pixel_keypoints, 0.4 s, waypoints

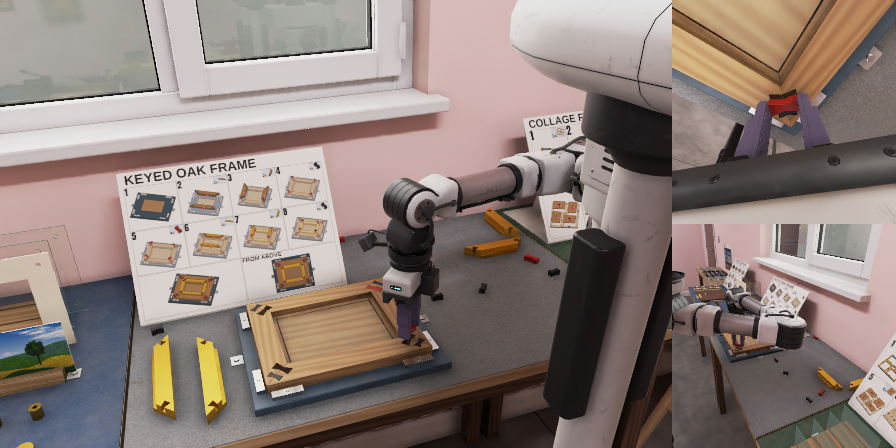R 123 170 892, 5 90 44, 48 -40 78, 29. Base. Camera 613, -5 -90 -44

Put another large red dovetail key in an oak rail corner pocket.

R572568506569663520572653494 B499500500
